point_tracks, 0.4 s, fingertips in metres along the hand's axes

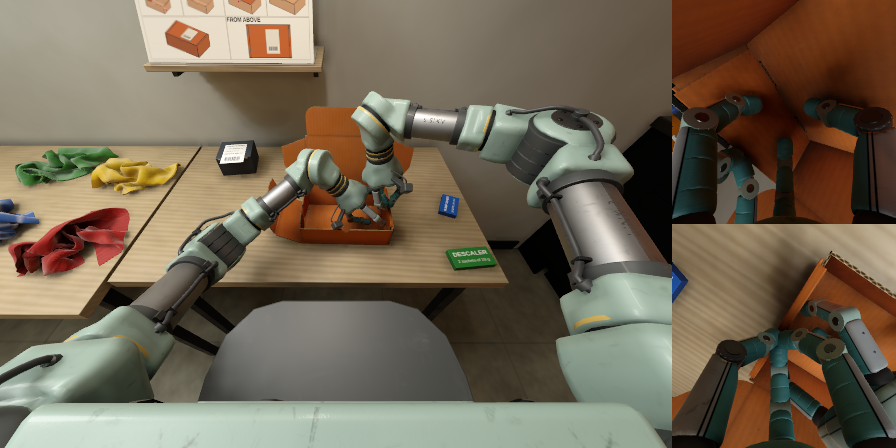R 134 -57 610, 24 62 75, -97 13 21, 0, tips 0 -11 149, 5 -3 143, -6 -3 143. L 116 -21 652, 69 47 54, -72 43 55, 49, tips 0 30 145, 29 -16 147, -30 -16 147. Base. Head 0 50. Camera 519, 0 -64 -76
0: (380.3, 166.5, 0.520)
1: (388.1, 201.4, 0.608)
2: (380.6, 202.5, 0.612)
3 thumb: (0.000, -0.011, 0.149)
4 index: (0.005, -0.003, 0.143)
5 middle: (-0.006, -0.003, 0.143)
10: (347.5, 193.4, 0.586)
11: (365.5, 221.0, 0.670)
12: (384.8, 210.4, 0.633)
13 thumb: (0.000, 0.030, 0.145)
14 index: (0.029, -0.016, 0.147)
15 middle: (-0.030, -0.016, 0.147)
base: (0.000, 0.000, 0.000)
head: (-0.001, 0.873)

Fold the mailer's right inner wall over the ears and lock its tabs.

0: (381.6, 175.3, 0.541)
1: (388.7, 208.4, 0.628)
2: (381.5, 209.4, 0.632)
3 thumb: (0.000, 0.001, 0.143)
4 index: (-0.003, -0.002, 0.142)
5 middle: (0.001, -0.001, 0.142)
10: (348.3, 197.3, 0.599)
11: (367.3, 223.5, 0.679)
12: (383.4, 214.8, 0.648)
13 thumb: (0.000, 0.031, 0.147)
14 index: (0.027, -0.015, 0.146)
15 middle: (-0.028, -0.016, 0.147)
